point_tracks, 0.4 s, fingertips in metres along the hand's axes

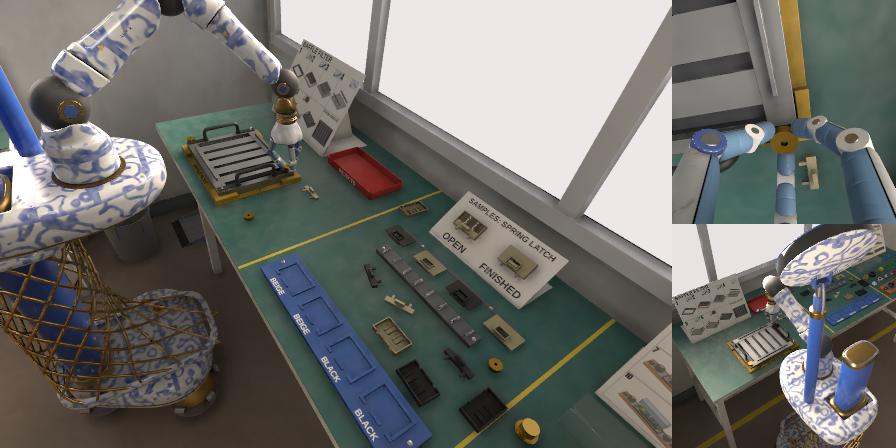R -149 -180 1153, -5 75 66, 99 13 -6, 23, tips 0 -18 145, 18 6 146, -17 12 146. Base. Camera 677, 6 -75 -66
0: (285.6, 128.8, 1.075)
1: (280.1, 163.7, 1.154)
2: (293.7, 165.3, 1.152)
3 thumb: (0.000, -0.018, 0.145)
4 index: (0.018, 0.006, 0.146)
5 middle: (-0.017, 0.012, 0.146)
base: (0.000, 0.000, 0.000)

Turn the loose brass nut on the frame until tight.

0: (285.6, 127.0, 1.070)
1: (279.9, 162.1, 1.150)
2: (293.7, 163.8, 1.147)
3 thumb: (0.000, -0.019, 0.144)
4 index: (0.016, 0.008, 0.144)
5 middle: (-0.019, 0.011, 0.145)
